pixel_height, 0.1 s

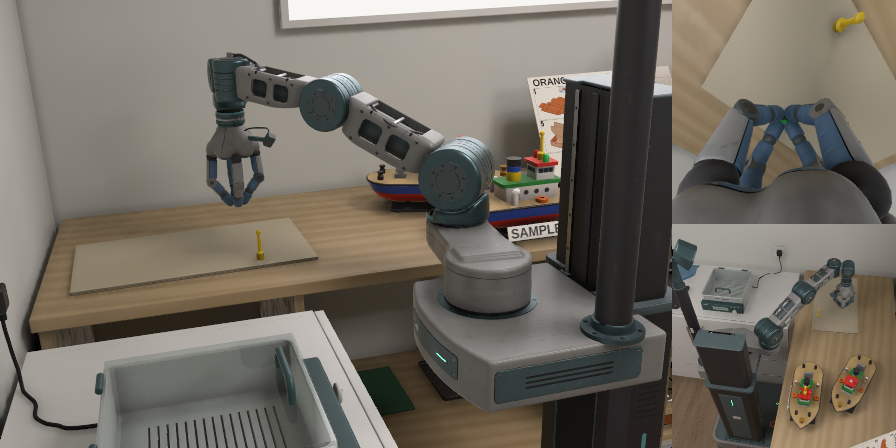R -232 456 1532, -1 100 1, -97 -1 -25, 8, tips 0 -13 157, 14 0 157, 0 14 157, -13 0 157. Base. Camera 557, -1 32 95, 100 4 0

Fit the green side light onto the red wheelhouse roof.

R263186118499513500492t500506497i489500494m500490495r510500495 B500500500
